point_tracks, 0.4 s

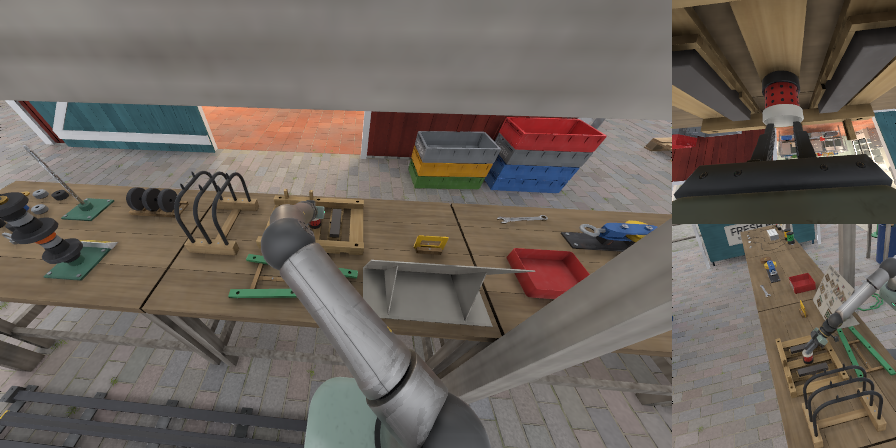R -95 -54 1013, 6 -7 100, -100 -7 5, 26. Base. Camera 1599, 0 -70 -72
0: (308.3, 210.9, 0.893)
1: (318.2, 210.8, 1.012)
2: (307.8, 210.1, 1.014)
base: (0.000, 0.000, 0.000)

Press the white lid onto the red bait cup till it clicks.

0: (308.1, 209.9, 0.888)
1: (318.1, 210.2, 1.007)
2: (307.7, 209.5, 1.009)
